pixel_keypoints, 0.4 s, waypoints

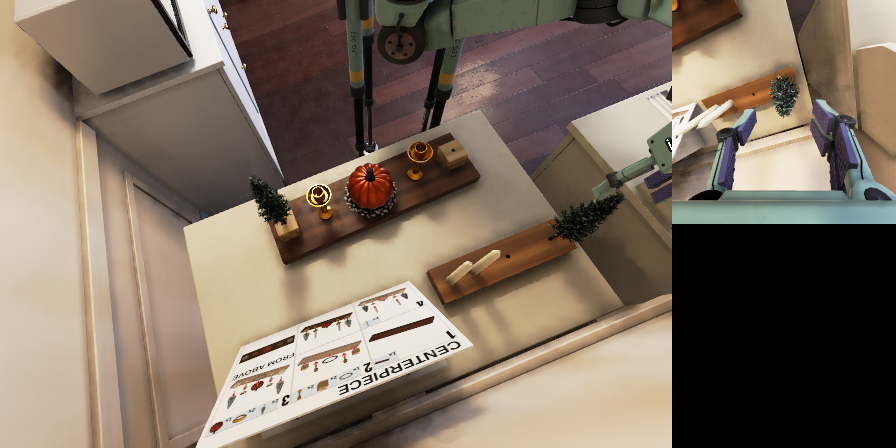R 455 -54 481, 11 36 93, 99 -7 -9, 70. Base. Camera 754, -12 -36 -93

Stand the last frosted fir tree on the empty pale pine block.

R811431694730483651784477653 B500500500
